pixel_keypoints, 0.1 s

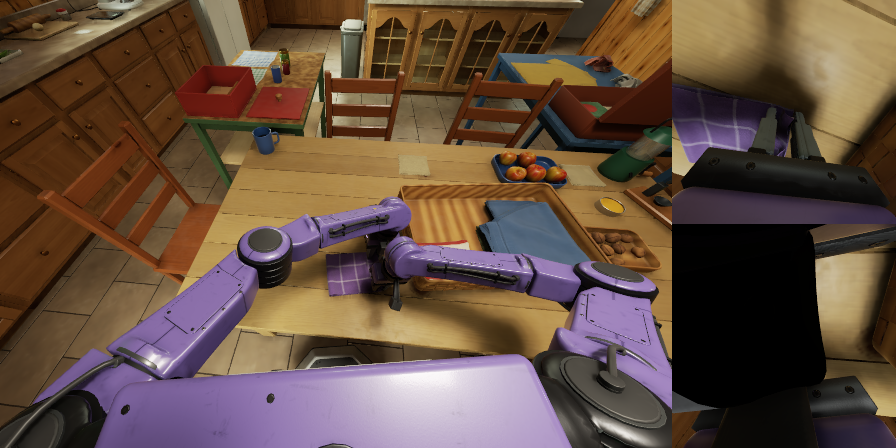R 133 186 686, -12 53 84, 99 -1 15, 22. L 127 100 745, -11 61 79, 99 0 14, 24. Base. Camera 686, 0 -57 -82

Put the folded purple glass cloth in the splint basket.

R554568503537589503547588501 L546512505540543502530544503 B500500500
